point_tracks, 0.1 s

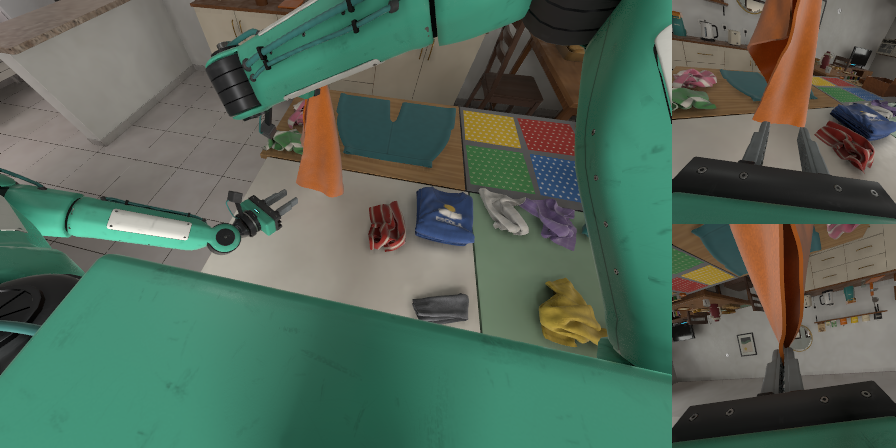R -43 -321 460, 44 -60 67, -89 -39 24, 3. L -139 -77 655, 64 -55 54, 76 55 -35, 36. Base. Head 12 58. Camera 1501, 0 -53 -85
0: (278.3, 75.8, 0.379)
1: (318.7, 68.1, 0.457)
2: (309.1, 65.6, 0.463)
10: (253.0, 219.0, 0.590)
11: (294.1, 201.8, 0.645)
12: (280.8, 192.0, 0.665)
base: (0.000, 0.000, 0.000)
head: (0.208, 1.013)

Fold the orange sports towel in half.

0: (278.3, 75.8, 0.379)
1: (318.0, 67.9, 0.458)
2: (309.6, 65.7, 0.462)
10: (253.0, 218.9, 0.590)
11: (294.1, 201.8, 0.645)
12: (280.8, 192.0, 0.665)
